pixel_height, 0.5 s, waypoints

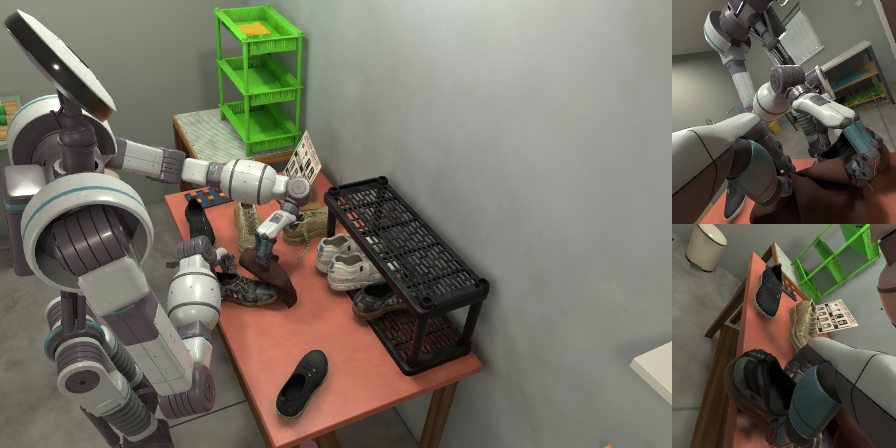R -279 1344 1419, 31 95 -3, 10 0 100, 76, tips 21 10 153, 30 106 155, 6 106 154. L -154 1243 1422, -16 93 -33, 44 36 82, 0, tips 20 -40 153, 33 -61 154, 7 -60 154. Base. Camera 1399, 4 61 79, 100 -7 0

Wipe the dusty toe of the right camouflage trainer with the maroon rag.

R224280054500500500498t500502500i500499500m500500500 L257278085500505502499t504472490i495518492m500509495 B500500500
